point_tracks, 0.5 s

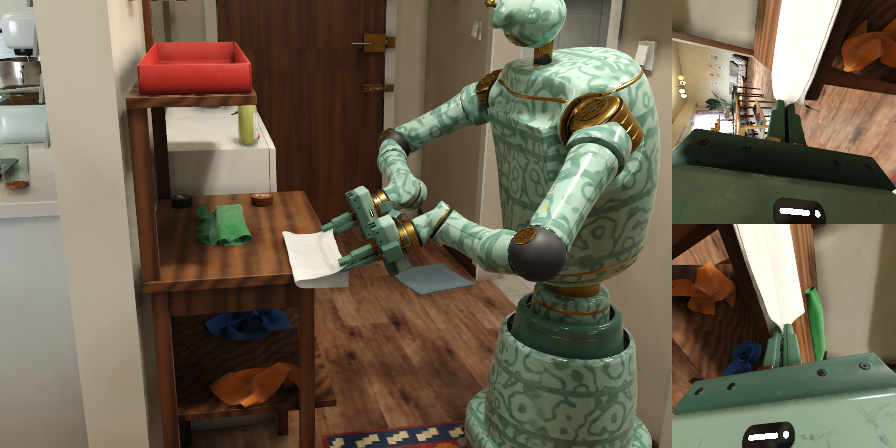R -19 14 1635, -90 43 -11, -37 -86 -36, 2. L 19 80 1424, -92 38 1, 36 86 36, 2. Base. Camera 1324, 0 -95 -31
0: (372.8, 207.0, 1.648)
1: (328.4, 233.2, 1.638)
2: (324.8, 225.1, 1.631)
10: (399.4, 239.9, 1.423)
11: (346.3, 267.4, 1.428)
12: (342.4, 258.2, 1.420)
base: (0.000, 0.000, 0.000)

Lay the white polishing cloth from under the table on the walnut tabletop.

0: (373.1, 206.0, 1.659)
1: (328.9, 231.9, 1.650)
2: (325.5, 224.1, 1.643)
10: (399.2, 238.1, 1.434)
11: (346.4, 265.0, 1.439)
12: (342.8, 256.5, 1.431)
